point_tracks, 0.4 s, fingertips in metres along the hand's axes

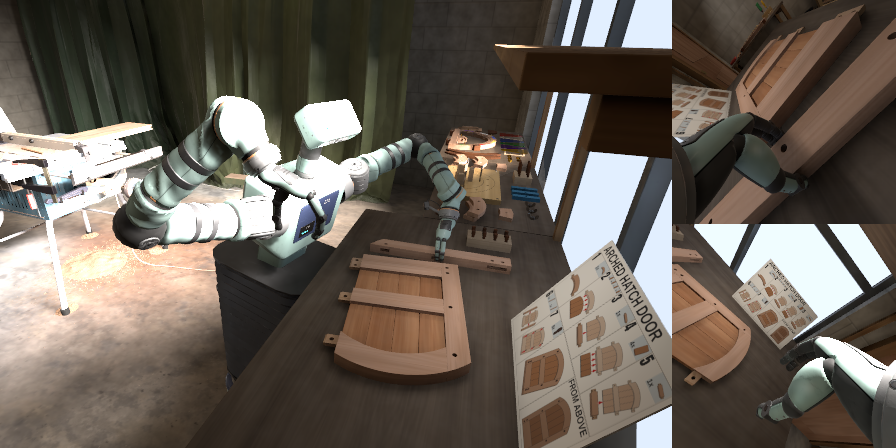R -67 6 672, -2 90 43, 95 15 -28, 59, tips 12 3 104, 18 75 105, 3 75 105. L 337 97 1255, -1 90 43, 30 -41 86, 45, tips 13 -8 104, 18 -66 105, 4 -66 106. Base. Camera 641, 1 -90 -43
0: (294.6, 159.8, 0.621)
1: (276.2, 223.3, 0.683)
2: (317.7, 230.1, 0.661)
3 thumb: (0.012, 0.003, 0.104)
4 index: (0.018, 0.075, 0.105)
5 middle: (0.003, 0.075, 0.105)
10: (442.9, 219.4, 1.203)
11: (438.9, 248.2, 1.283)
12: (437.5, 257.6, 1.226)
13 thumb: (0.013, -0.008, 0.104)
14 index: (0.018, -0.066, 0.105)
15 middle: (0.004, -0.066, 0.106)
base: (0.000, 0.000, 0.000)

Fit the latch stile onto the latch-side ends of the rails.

0: (294.7, 159.7, 0.621)
1: (276.4, 223.3, 0.683)
2: (317.6, 230.0, 0.661)
3 thumb: (0.013, 0.003, 0.104)
10: (442.9, 219.4, 1.204)
11: (438.7, 249.5, 1.275)
12: (437.8, 256.2, 1.235)
13 thumb: (0.015, -0.043, 0.097)
14 index: (0.017, -0.045, 0.100)
15 middle: (0.004, -0.055, 0.102)
